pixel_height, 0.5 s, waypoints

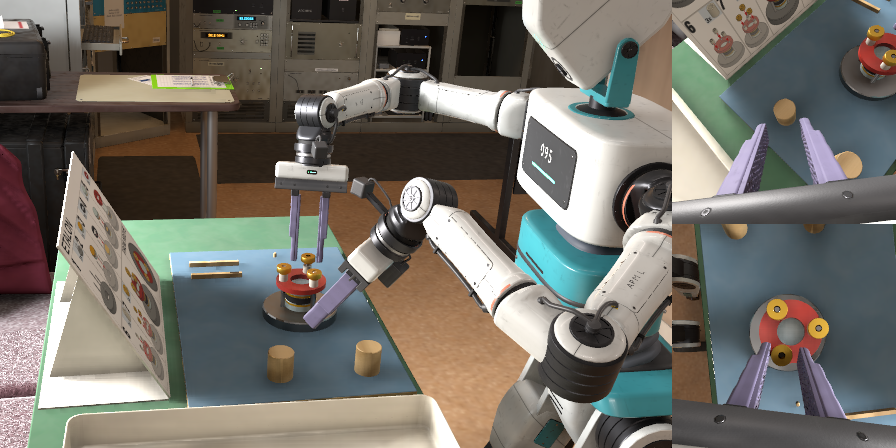R -10 649 1421, 0 96 -28, -100 0 1, 35. L 20 615 1146, -52 82 26, 45 0 89, 41. Base. Camera 766, 3 38 92, 100 -7 0

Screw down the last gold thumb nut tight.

R307255116524398512500 L321310151 B500500500
